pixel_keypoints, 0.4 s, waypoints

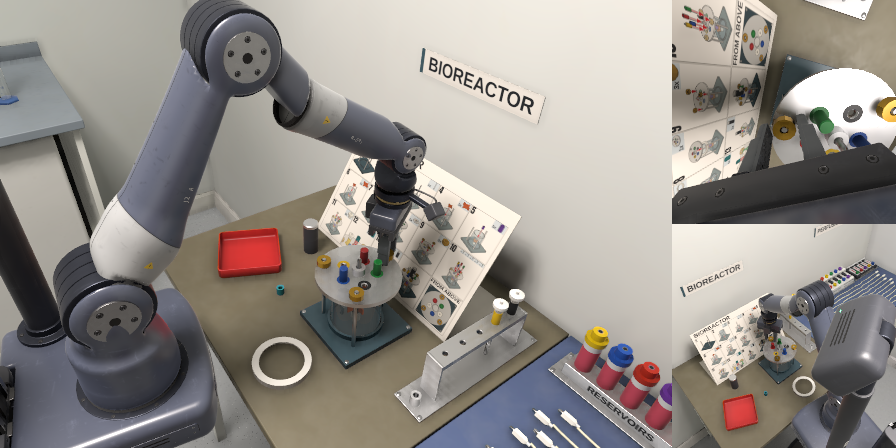R 97 54 948, -3 80 60, -41 54 -74, 33. Base. Camera 772, 2 -80 -60

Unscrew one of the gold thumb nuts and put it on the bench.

R556463500562538486537544514
